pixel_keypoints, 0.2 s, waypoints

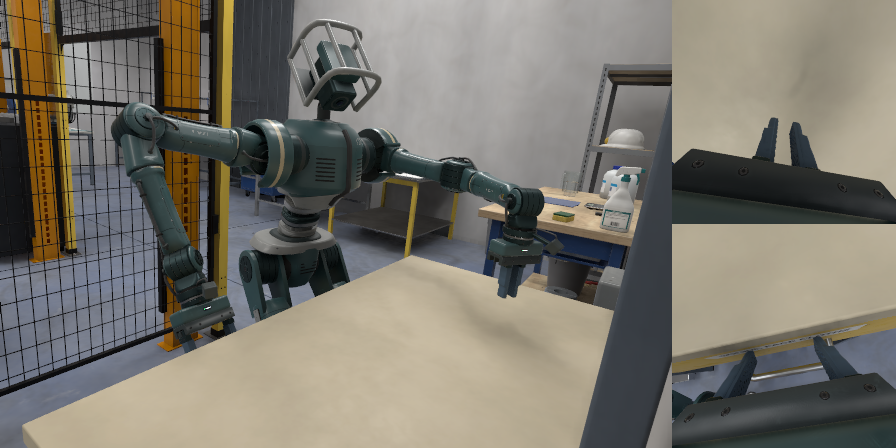R -226 270 823, 39 91 -13, -60 14 -79, 80. L 391 154 965, -8 97 24, -93 1 -36, 18. Base. Camera 568, 8 -97 -24

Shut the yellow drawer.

R364620496406691498362723492 L679524500 B500500500
